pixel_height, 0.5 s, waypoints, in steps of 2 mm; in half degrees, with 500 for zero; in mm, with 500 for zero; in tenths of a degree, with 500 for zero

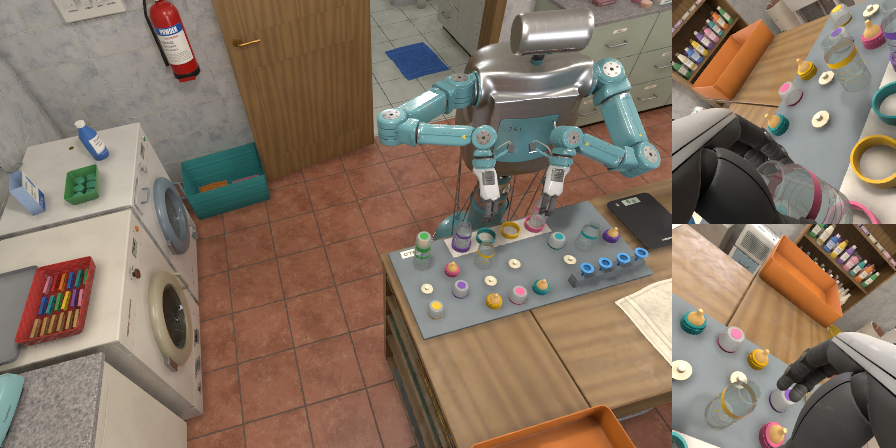R 365 993 855, 0 100 0, -1 0 -100, 62, tips 15 8 124, 21 86 125, 4 85 125. L 576 1062 918, 0 100 -1, 27 1 96, 44, tips 15 -16 125, 22 -76 126, 4 -76 125. Base. Camera 2063, -7 76 64, 100 9 0

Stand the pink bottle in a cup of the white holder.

R485208535500500500501t500499500i500500500m500500500 L541203494501500499485t503481496i499513498m500506498
